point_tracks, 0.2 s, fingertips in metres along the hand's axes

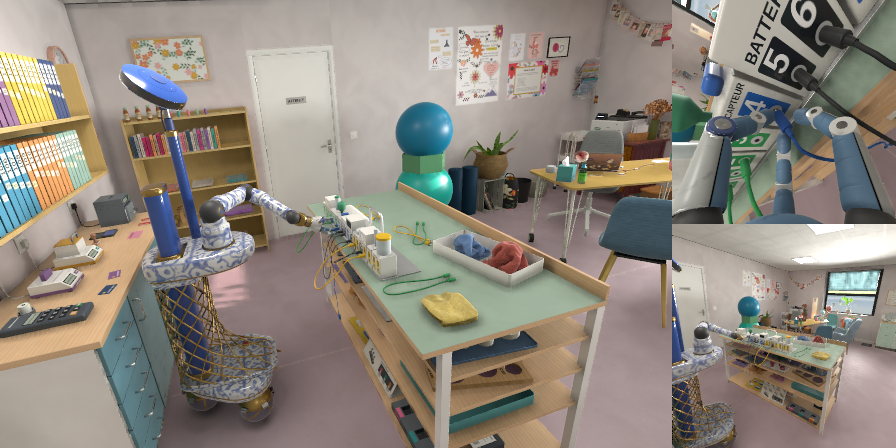R -8 28 2029, 89 25 38, -35 92 20, 26, tips 0 -21 146, 18 11 146, -19 10 146. Base. Camera 1660, -8 -93 -36
0: (314.1, 222.6, 1.984)
1: (335.0, 224.3, 2.025)
2: (332.1, 231.8, 2.034)
3 thumb: (0.000, -0.021, 0.146)
4 index: (0.018, 0.011, 0.146)
5 middle: (-0.019, 0.010, 0.146)
base: (0.000, 0.000, 0.000)

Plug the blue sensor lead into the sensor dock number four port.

0: (313.8, 223.8, 1.988)
1: (334.9, 224.5, 2.026)
2: (332.4, 232.1, 2.036)
4 index: (0.018, 0.010, 0.147)
5 middle: (-0.018, 0.010, 0.146)
